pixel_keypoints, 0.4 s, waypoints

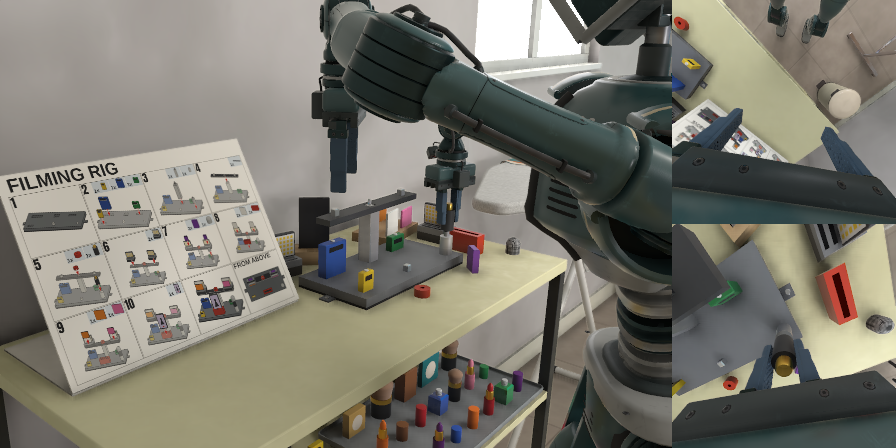R 250 -15 1542, -2 96 28, 83 -15 54, 28. L 12 -70 967, -1 96 29, -14 28 -95, 110. Base. Camera 534, 1 -96 -29

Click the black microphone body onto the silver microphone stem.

R613420503603501504615496501 L509294500 B500500500
